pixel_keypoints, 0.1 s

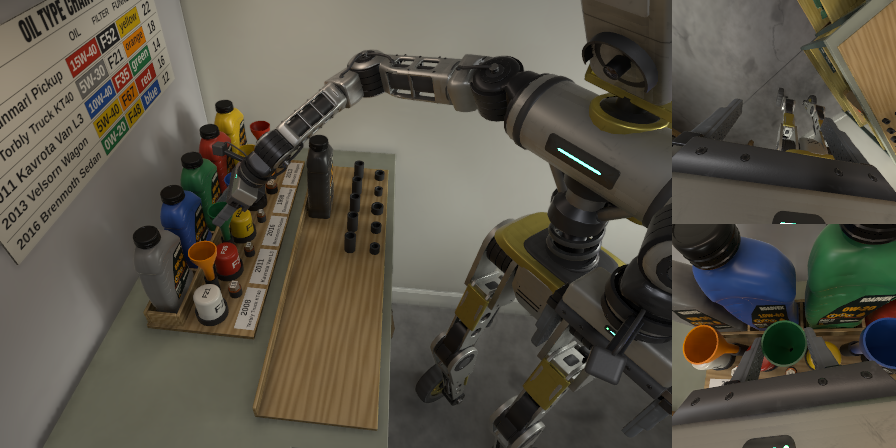R -260 -30 990, -64 58 50, -7 -69 72, 56. L 276 169 485, 0 72 69, -50 -60 62, 110. Base. Camera 812, 0 -72 -69

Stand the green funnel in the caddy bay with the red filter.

R415432504384497506388467501 L798633500 B500500500
